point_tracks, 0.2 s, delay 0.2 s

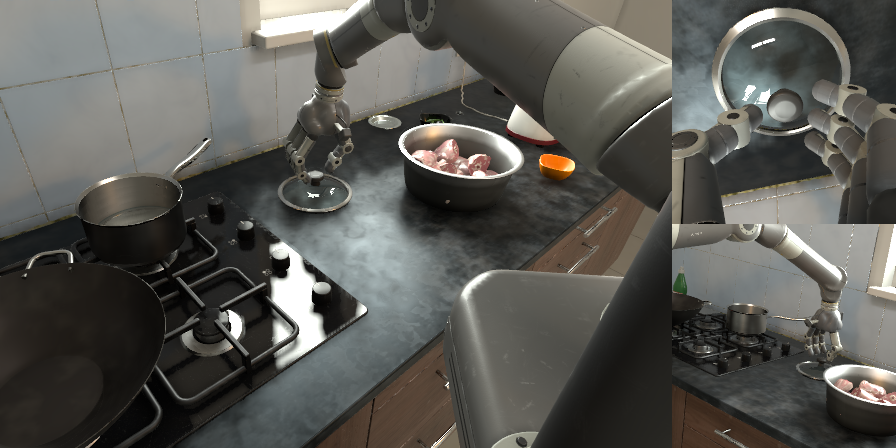R -45 -135 1060, -16 75 65, -90 16 -41, 46, tips 0 -34 175, 30 36 177, 0 35 178, -30 35 177. Camera 586, 4 -81 -58
0: (323.4, 119.1, 0.983)
1: (328.7, 163.6, 1.074)
2: (302.7, 166.6, 1.047)
3: (0.000, -0.034, 0.175)
4: (0.030, 0.036, 0.177)
5: (0.000, 0.035, 0.178)
6: (-0.030, 0.035, 0.177)

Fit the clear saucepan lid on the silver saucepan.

0: (323.3, 127.9, 0.994)
1: (329.8, 171.0, 1.086)
2: (301.5, 174.4, 1.057)
3: (0.000, -0.039, 0.177)
4: (0.030, 0.037, 0.178)
5: (0.000, 0.037, 0.179)
6: (-0.030, 0.037, 0.178)
